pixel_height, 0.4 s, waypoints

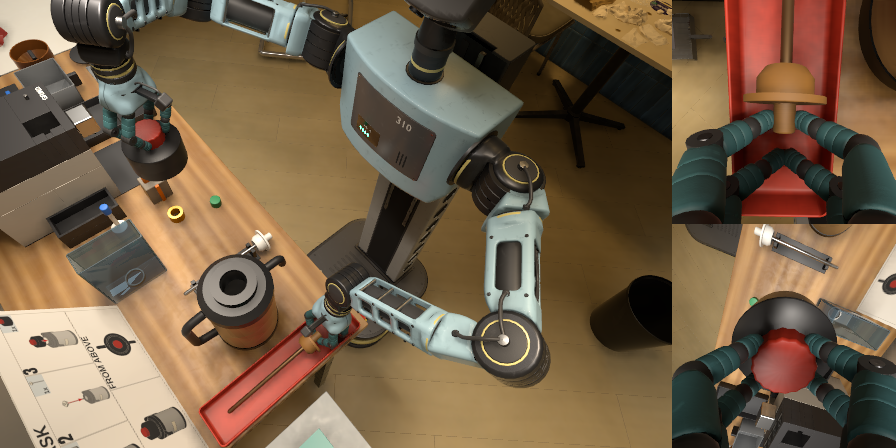R -298 574 501, 0 100 1, -45 1 -89, 32, tips 19 -24 130, 19 24 130, -19 25 130, -19 -25 130. L 43 932 239, -17 97 -16, -67 0 74, 11, tips 18 14 130, 19 -13 130, -19 -5 128, -19 5 128. Base. Camera 976, 7 87 49, 100 -8 0

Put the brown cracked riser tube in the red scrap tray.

R146130403500500500485t499525490i505460477m505459477r505541476 L322331037500500500511t500505501i500494500m500494501r500506501 B500500500
